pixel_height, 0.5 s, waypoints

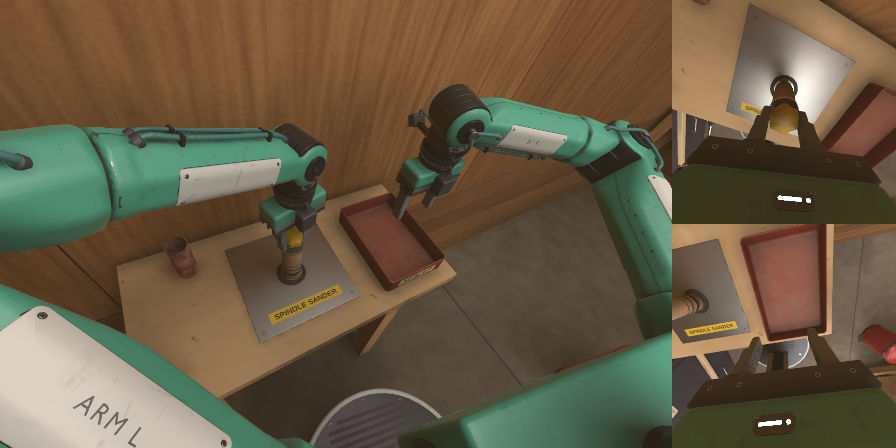R 217 439 417, 0 100 1, 88 0 48, 68. L -22 497 355, 0 100 0, 74 0 67, 39. Base. Camera 638, 10 77 63, 99 -13 0

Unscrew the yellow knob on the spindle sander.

R412206199 L292238141500377500490 B500500500
